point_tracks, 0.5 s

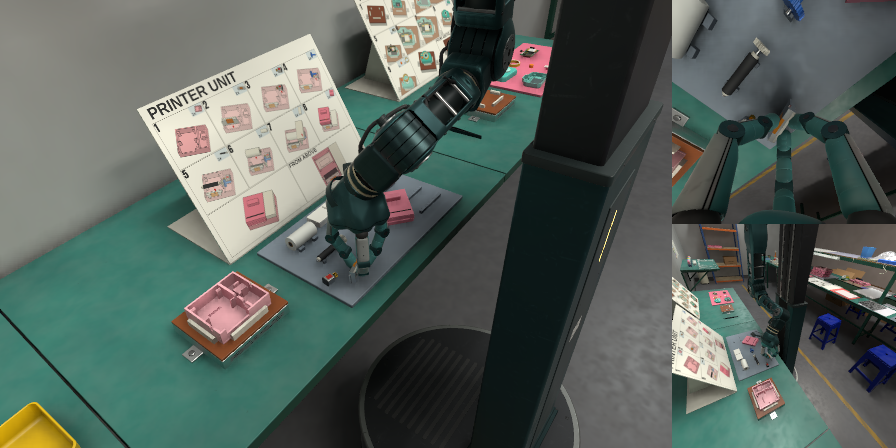R 40 62 811, 7 78 62, 91 20 -37, 11, tips 0 -15 153, 12 7 152, -12 7 153. Base. Camera 590, -7 -78 -62
0: (356.2, 201.2, 0.737)
1: (350.7, 258.4, 0.816)
2: (368.4, 262.8, 0.805)
3: (0.000, -0.015, 0.153)
4: (0.012, 0.007, 0.152)
5: (-0.012, 0.007, 0.153)
base: (0.000, 0.000, 0.000)

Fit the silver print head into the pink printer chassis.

0: (343.5, 174.4, 0.702)
1: (345.3, 244.7, 0.765)
2: (355.6, 248.1, 0.753)
3: (0.000, -0.006, 0.149)
4: (0.007, 0.004, 0.150)
5: (-0.006, 0.004, 0.150)
